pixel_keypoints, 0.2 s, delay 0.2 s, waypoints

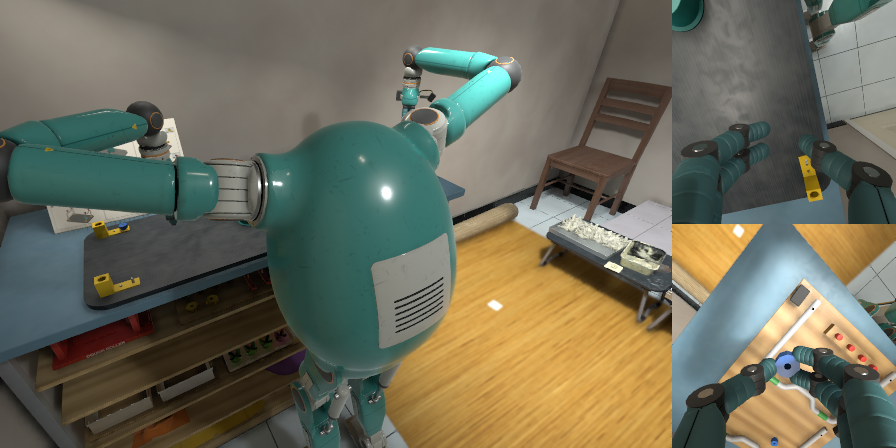R 250 -332 1267, 1 84 54, -21 53 -82, 11, tips 0 -14 144, 12 16 146, -12 12 145. L -398 -24 882, 2 84 54, 22 53 -82, 27, tips 0 23 145, 12 -21 147, -12 -21 147. Base. Camera 1466, -1 -84 -54

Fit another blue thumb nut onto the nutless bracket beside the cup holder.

R561348516557396511559399519t500512494i500487495m500493497 L325417500337491500340477500i500500500m500500500 B500500500
